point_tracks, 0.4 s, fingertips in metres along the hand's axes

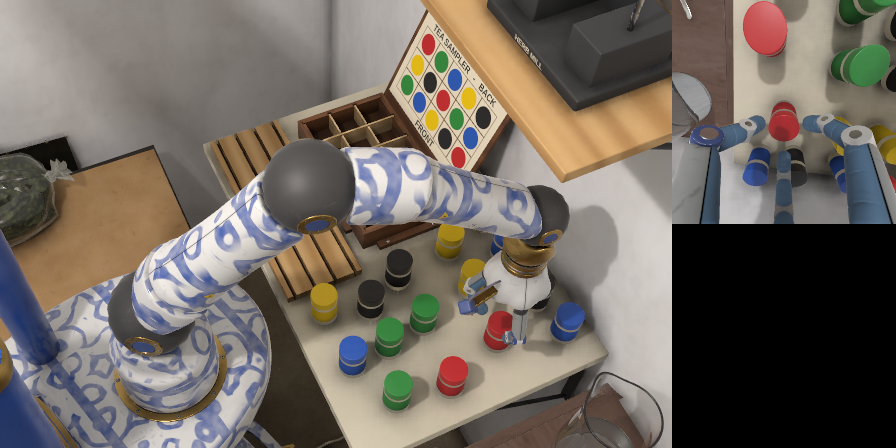R 245 133 1266, -1 57 82, -9 -82 57, 49, tips 0 -32 146, 28 16 146, -28 16 147. Base. Camera 2054, 1 -57 -82
0: (518.2, 271.3, 1.168)
1: (508.3, 335.9, 1.247)
2: (498.8, 294.2, 1.286)
3 thumb: (0.000, -0.032, 0.146)
4 index: (0.028, 0.016, 0.146)
5 middle: (-0.028, 0.016, 0.147)
base: (0.000, 0.000, 0.000)

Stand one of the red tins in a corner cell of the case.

0: (514.6, 278.5, 1.185)
1: (504.5, 338.8, 1.267)
2: (496.6, 303.4, 1.300)
3 thumb: (0.000, -0.027, 0.146)
4 index: (0.024, 0.014, 0.146)
5 middle: (-0.023, 0.013, 0.147)
